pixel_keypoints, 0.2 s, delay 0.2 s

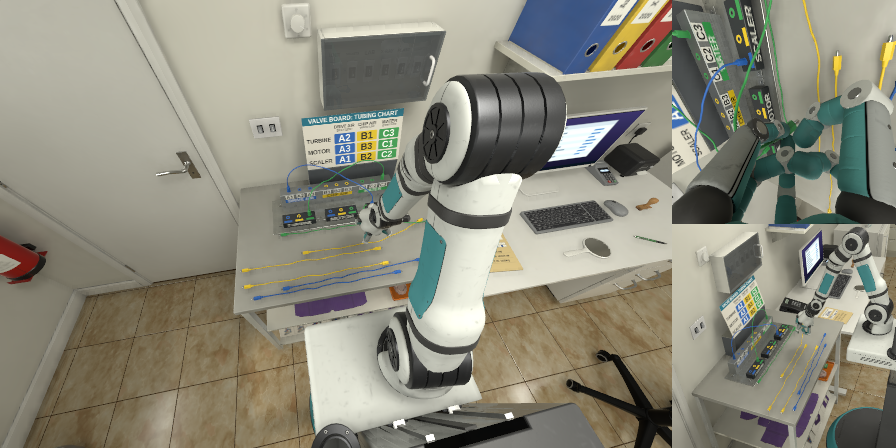R 121 -7 898, -6 9 99, -80 59 -10, 14, tips 0 -2 144, 26 -8 108, 16 21 108, -5 16 147, 20 7 93. Base. Camera 1732, 0 -59 -81

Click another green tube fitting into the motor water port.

R530483598523478583518482584t500515488i500500500m500500500r506482490l500500501 B500500500
